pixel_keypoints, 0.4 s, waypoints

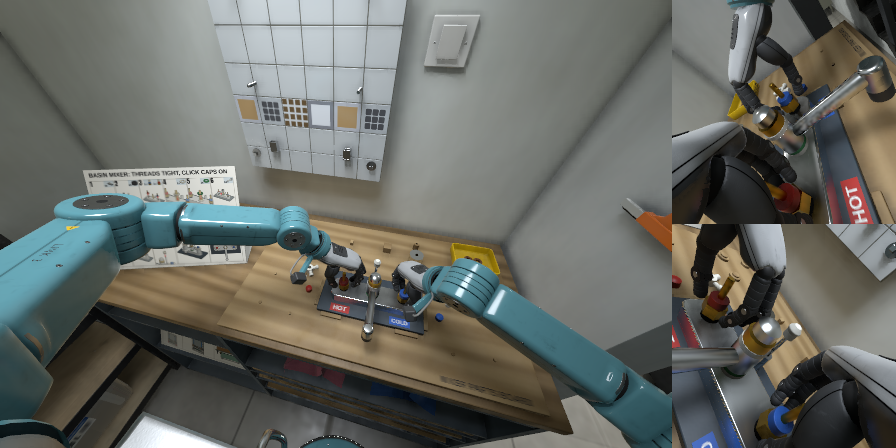R 168 174 552, 1 74 68, -20 -66 72, 33, tips 15 22 124, 24 70 126, 6 70 125. L 21 150 578, 0 74 67, -98 11 -13, 32, tips 16 -23 125, 23 -70 125, 6 -70 125. Base. Camera 578, 0 -74 -67

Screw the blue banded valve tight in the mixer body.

R578559501578616508556593493t500500500i500500500m500500500 L509539503500596478514573525t499500500i500500500m500499500 B500500500
